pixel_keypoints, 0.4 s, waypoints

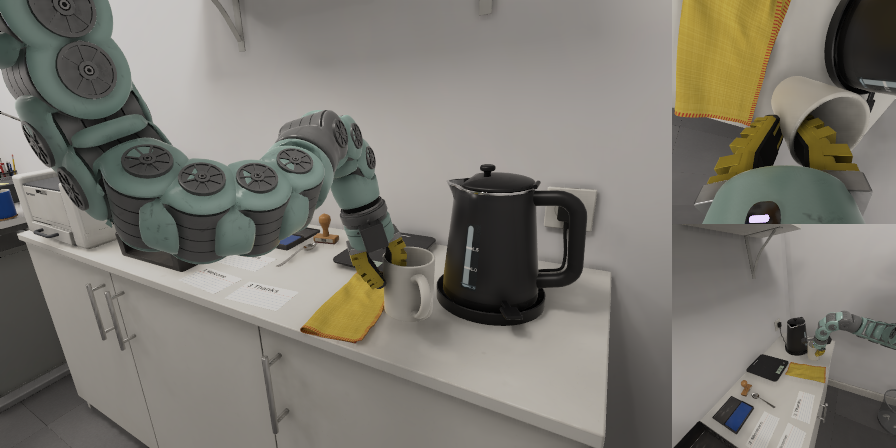R 76 79 622, 33 88 33, 94 -34 -2, 3. Camera 380, -7 -94 -32

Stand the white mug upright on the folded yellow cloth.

R491462571510561570520555574
